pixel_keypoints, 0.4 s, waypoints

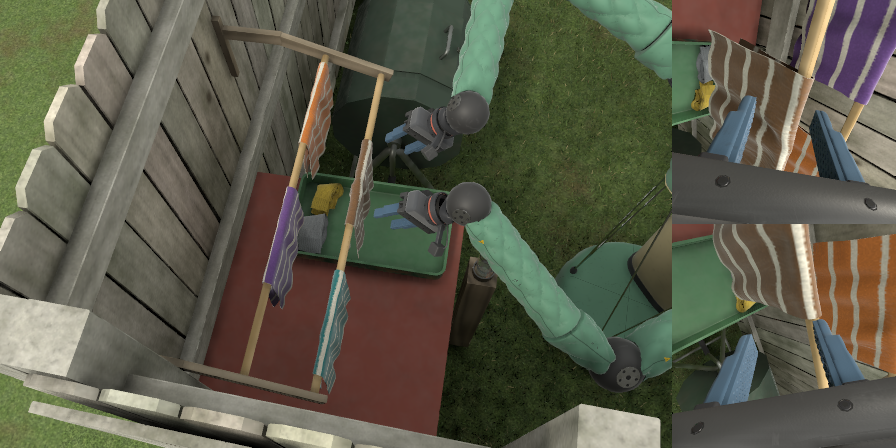R 149 -188 1462, -59 20 78, -78 -39 -49, 50. L 115 -12 1390, -71 13 69, -67 -41 -61, 49. Base. Camera 1820, -8 -41 -91

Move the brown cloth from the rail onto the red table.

R578351512552385509532367511 L588501560533485520539504531 B500500500
